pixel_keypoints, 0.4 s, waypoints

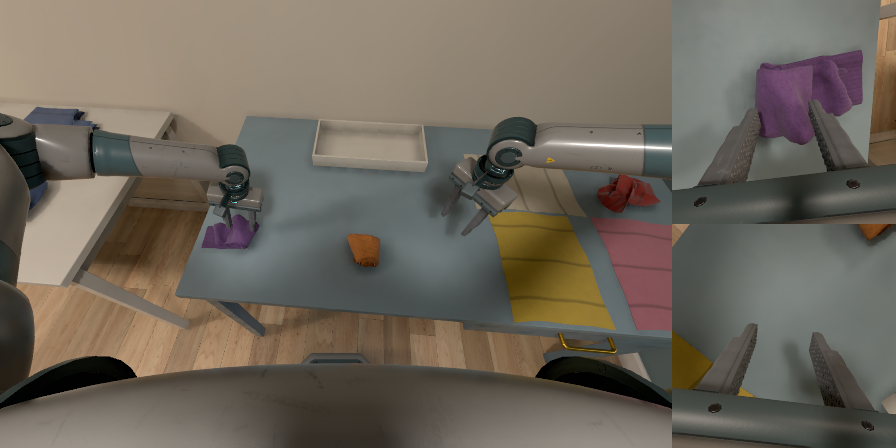R 312 -8 703, 0 52 85, -54 -72 44, 60. L -286 2 815, -21 51 83, -98 -13 -17, 56. Base. Head 0 58. Camera 1581, 0 -53 -85

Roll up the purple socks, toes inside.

R639451500630511500608478500 L415478535399504523426513532 B500500500 E501500
